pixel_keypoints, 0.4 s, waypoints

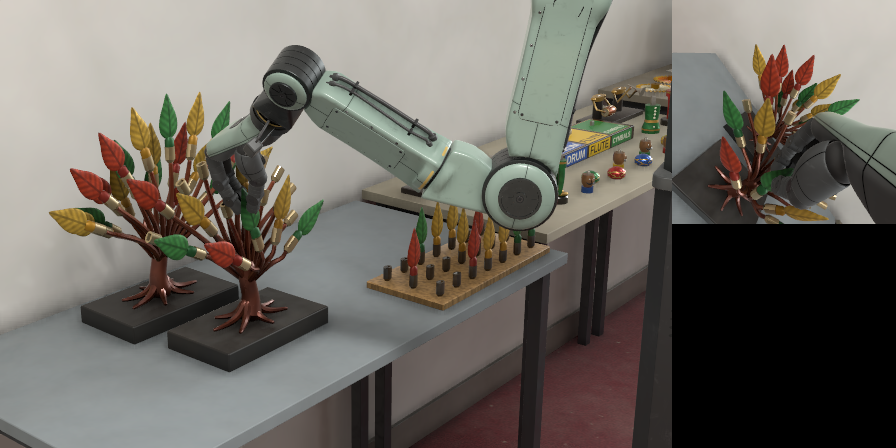R -137 -34 1711, 14 80 59, -82 -24 52, 0, tips 20 46 148, 31 65 150, 8 63 150, -14 51 67. Camera 780, -1 -94 -33

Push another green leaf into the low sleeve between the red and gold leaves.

R395370501t501508497i499495498m500496498r500499501
